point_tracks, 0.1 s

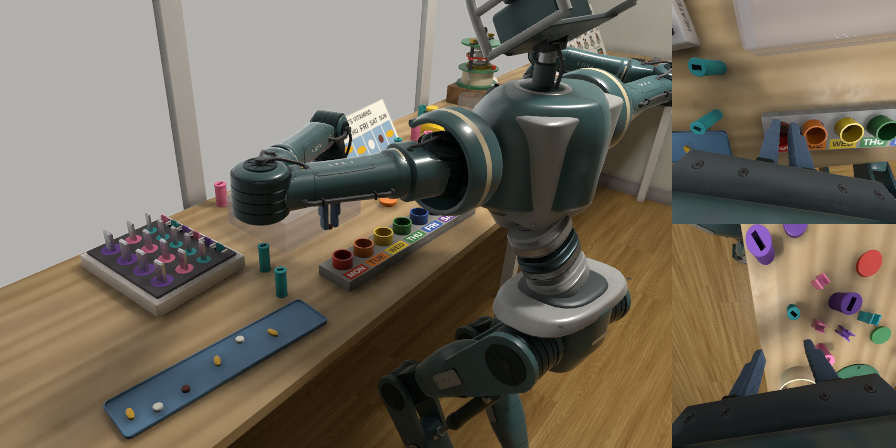R 526 -258 1525, 0 87 50, -85 -26 46, 54. L -14 -5 1172, 0 87 50, 88 -24 41, 13. Base. Camera 685, 0 -87 -50
0: (534.4, 85.6, 1.466)
1: (540.4, 131.4, 1.508)
2: (513.2, 126.5, 1.542)
10: (328.3, 168.7, 1.112)
11: (335.3, 219.0, 1.179)
12: (321.6, 222.6, 1.165)
base: (0.000, 0.000, 0.000)

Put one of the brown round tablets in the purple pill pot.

0: (534.4, 85.6, 1.466)
1: (540.4, 131.5, 1.508)
2: (513.2, 126.5, 1.542)
10: (346.2, 160.5, 1.146)
11: (351.5, 209.9, 1.213)
12: (339.9, 212.9, 1.201)
